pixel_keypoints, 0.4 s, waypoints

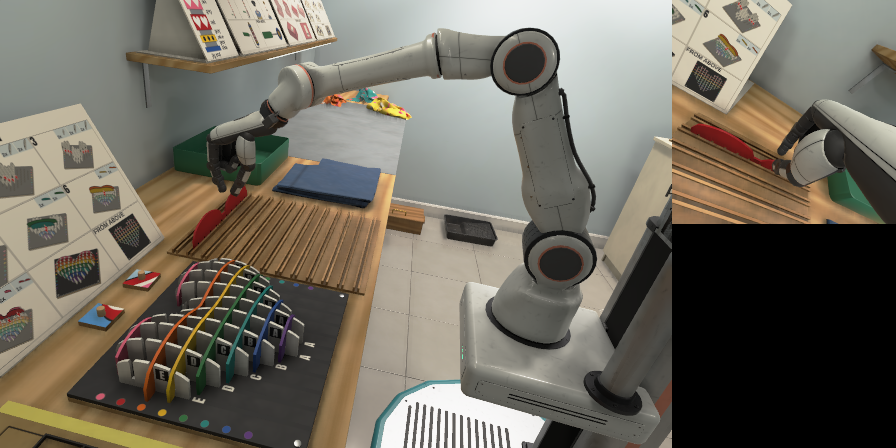R -250 -88 966, -19 87 46, -95 -29 15, 0, tips 21 51 177, 23 82 178, 9 61 105, -14 57 94, -31 56 84. Base. Camera 1302, 12 -88 -46

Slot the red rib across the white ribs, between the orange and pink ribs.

R397372500397447500389444500t500500500i499499500m500500500r500500500l500500500 B500500500
